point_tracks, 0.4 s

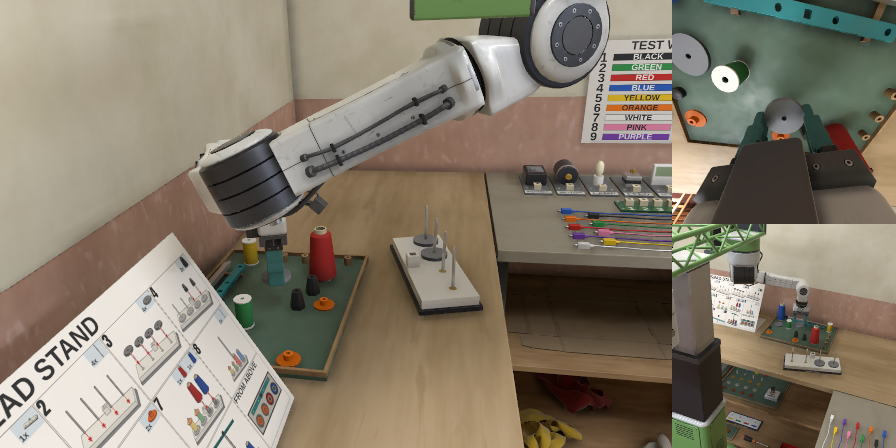R -112 89 1038, 4 92 38, -14 -37 92, 51. Base. Camera 548, -4 -92 -38
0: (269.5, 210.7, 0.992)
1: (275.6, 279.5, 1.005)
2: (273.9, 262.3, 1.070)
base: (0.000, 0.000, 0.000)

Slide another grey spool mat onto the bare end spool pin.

0: (315.2, 178.9, 0.978)
1: (319.3, 248.0, 0.996)
2: (318.6, 234.5, 1.052)
